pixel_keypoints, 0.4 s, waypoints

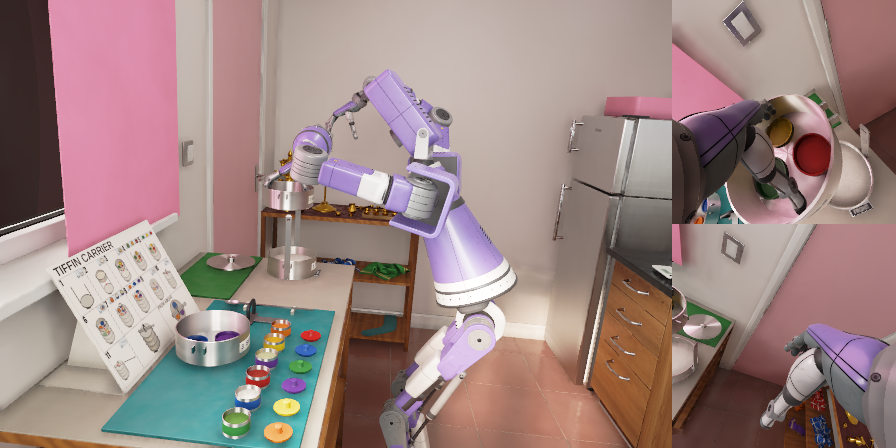R 21 -351 1974, -6 97 25, -95 -13 29, 96, tips 15 -12 123, 21 106 124, 4 106 125, -13 107 122. L -155 -103 1720, 1 97 24, 100 1 -8, 96, tips 13 19 117, 21 -130 107, 4 -129 109, -13 -131 105. Base. Camera 623, 6 -97 -24

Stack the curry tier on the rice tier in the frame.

R506320500518368500490365500 L460408523475458523446458523t511538463m494477480r500481483 B500500500
